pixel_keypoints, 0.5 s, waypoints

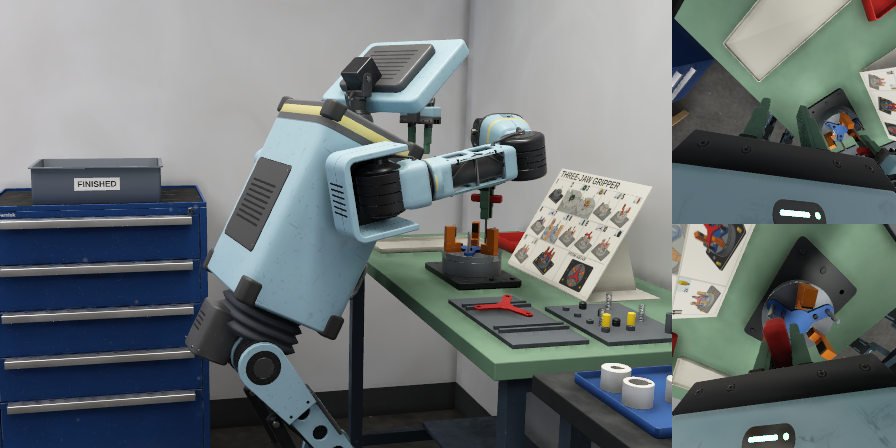R 383 -26 2111, -1 99 16, -48 14 -87, 17. L 238 -214 2373, -1 99 17, 78 12 -62, 38. Base. Camera 487, 1 -99 -17

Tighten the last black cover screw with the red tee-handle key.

R649415501654485493642484510 L583324500590388500573386500 B500500500
